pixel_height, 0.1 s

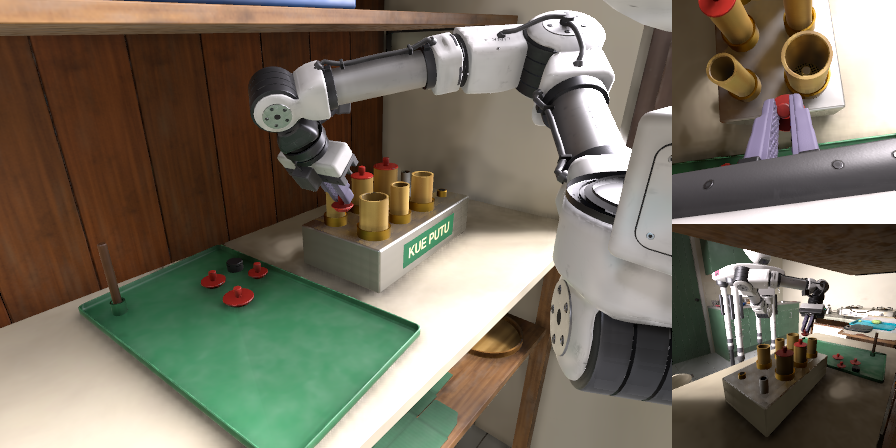R 2 242 690, 38 77 51, 80 0 -59, 13. Base. Camera 420, -1 40 92, 100 3 0

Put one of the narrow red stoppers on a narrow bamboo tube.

R340188186500481500488
